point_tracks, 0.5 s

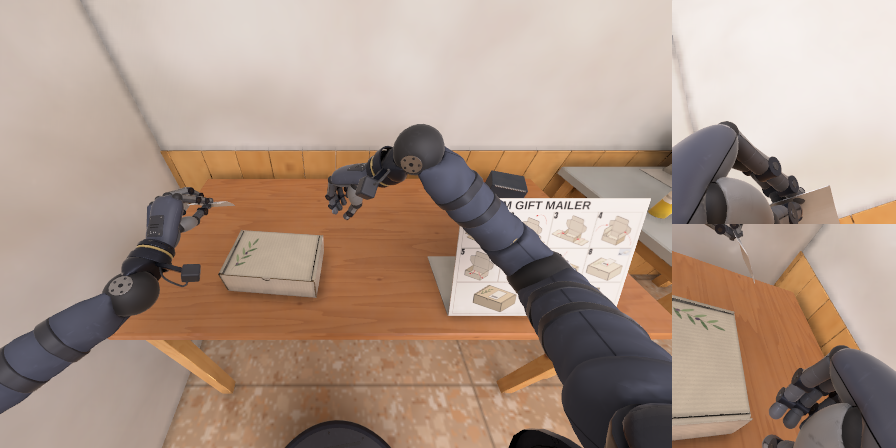R 13 -29 534, -10 66 74, -77 -53 36, 13, tips 15 33 124, 21 61 126, 4 61 126, -12 61 121, -27 64 109. L -297 -47 544, 20 -31 93, 14 95 28, 0, tips 15 -41 124, 24 -50 126, 7 -52 125, -10 -43 56, -22 -42 51. Base. Head -8 44. Camera 1379, 0 -72 -70
0: (348.6, 164.7, 0.445)
1: (346.6, 213.8, 0.528)
2: (335.1, 206.3, 0.540)
3: (0.015, 0.033, 0.124)
4: (0.021, 0.061, 0.126)
5: (0.004, 0.061, 0.126)
6: (-0.012, 0.061, 0.121)
7: (-0.027, 0.064, 0.109)
10: (156.9, 217.6, 0.433)
11: (205.3, 206.7, 0.547)
12: (202.7, 198.1, 0.542)
13: (0.015, -0.041, 0.124)
14: (0.024, -0.050, 0.126)
15: (0.007, -0.052, 0.125)
16: (-0.010, -0.043, 0.056)
17: (-0.022, -0.042, 0.051)
base: (0.000, 0.000, 0.000)
head: (-0.138, 0.768)

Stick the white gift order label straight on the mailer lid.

0: (336.4, 183.1, 0.495)
1: (338.5, 226.4, 0.575)
2: (328.1, 219.6, 0.589)
3: (0.015, 0.032, 0.124)
10: (212.4, 236.5, 0.454)
11: (256.9, 224.2, 0.562)
12: (255.5, 215.7, 0.556)
13: (0.019, -0.061, 0.116)
14: (0.021, -0.040, 0.121)
15: (0.006, -0.043, 0.120)
16: (-0.010, -0.043, 0.055)
17: (-0.021, -0.041, 0.051)
